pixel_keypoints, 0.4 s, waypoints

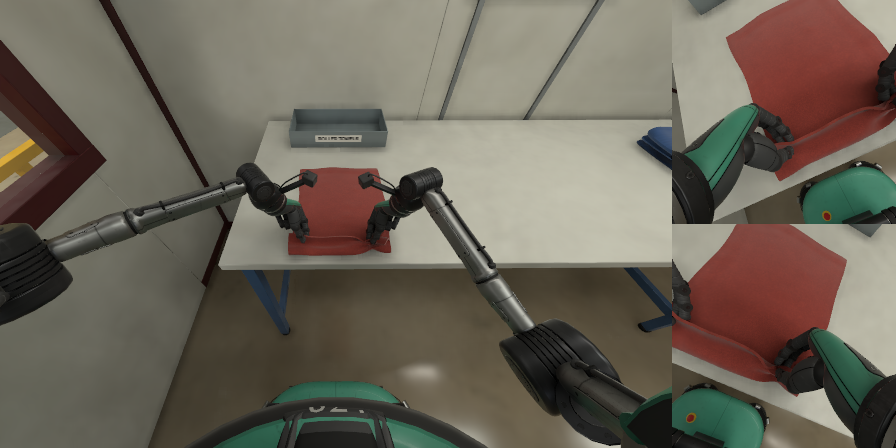R 99 38 634, -26 86 44, 1 -46 89, 4, tips 15 41 123, 24 58 125, 6 62 124, -10 42 60, -21 40 54. L -89 34 636, 27 85 45, 0 46 -89, 4, tips 16 -38 123, 24 -56 125, 7 -57 124, -10 -41 61, -21 -40 55. Base. Head 0 46. Camera 1340, 0 -64 -77

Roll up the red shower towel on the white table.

R552459486537527486535509522t500483501i499513500m501510501r500499506l500499505 L451458484464525485468508520t500515501i500485500m500487501r500501505l500500502
